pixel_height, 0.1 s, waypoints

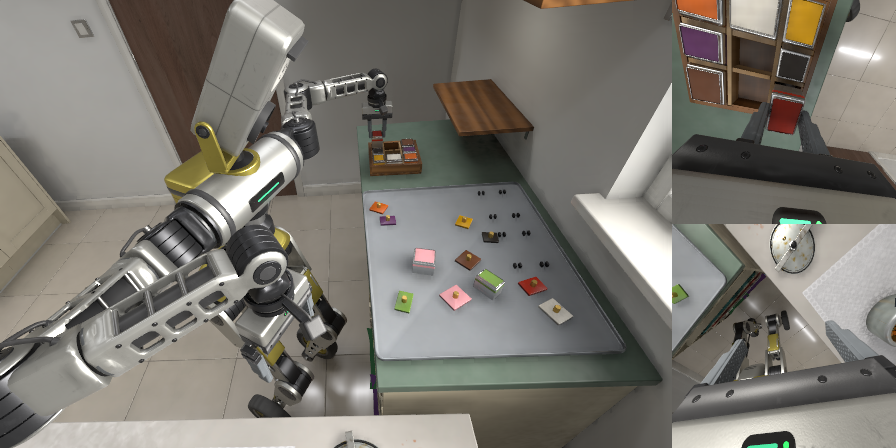R -122 511 281, 0 100 0, -49 0 -87, 110. L 107 653 1220, 0 100 0, -100 0 4, 41. Base. Camera 753, -6 67 74, 100 8 0

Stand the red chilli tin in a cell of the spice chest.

R286340243 L376135090500500500460 B500500500
